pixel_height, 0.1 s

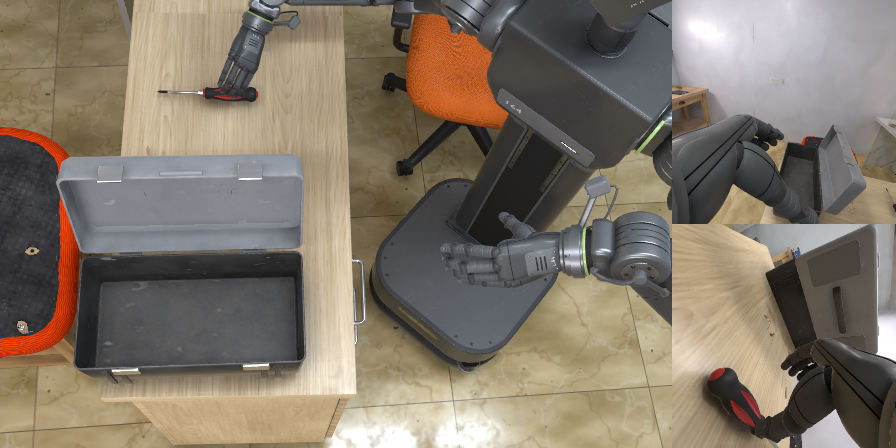R -118 1433 912, -48 86 -18, -1 -21 -98, 64, tips 13 1 105, 18 77 105, 3 78 105, -11 78 102, -24 79 90. L 246 956 386, -48 67 56, 82 12 56, 81, tips 13 10 103, 18 -89 104, 3 -89 105, -11 -90 102, -24 -88 86. Camera 1508, 6 92 38, 100 -6 0

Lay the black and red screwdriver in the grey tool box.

R235086044503499502490t500505500i500495500m500495500r500495500l501493502 L476234552500500500500
